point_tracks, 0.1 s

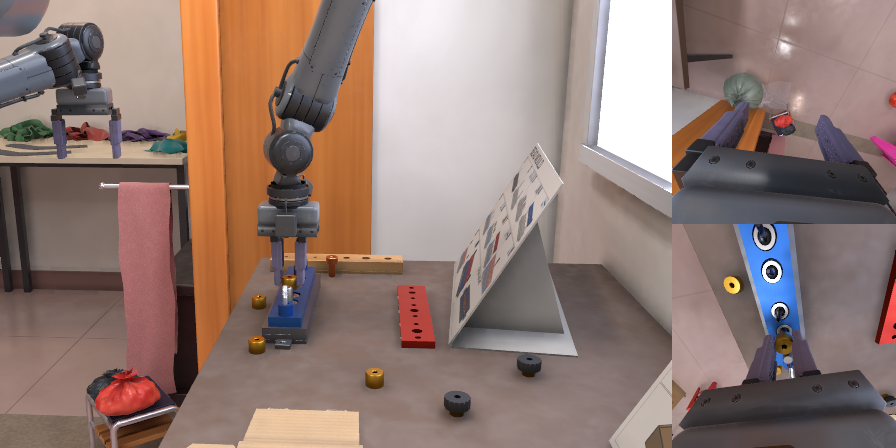R -76 86 1189, 0 97 24, 100 2 -6, 25. L -482 -141 1415, 0 97 25, -100 1 -5, 94. Base. Camera 466, 0 -97 -25
0: (287.7, 203.9, 1.161)
1: (274.9, 275.2, 1.190)
2: (302.1, 275.8, 1.188)
10: (83.1, 88.4, 1.385)
11: (58.6, 151.0, 1.412)
12: (117.9, 150.6, 1.418)
base: (0.000, 0.000, 0.000)

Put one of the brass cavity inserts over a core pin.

0: (288.0, 207.1, 1.161)
1: (282.8, 278.4, 1.190)
2: (294.9, 278.6, 1.189)
10: (83.0, 88.3, 1.385)
11: (58.6, 150.9, 1.412)
12: (117.9, 150.5, 1.418)
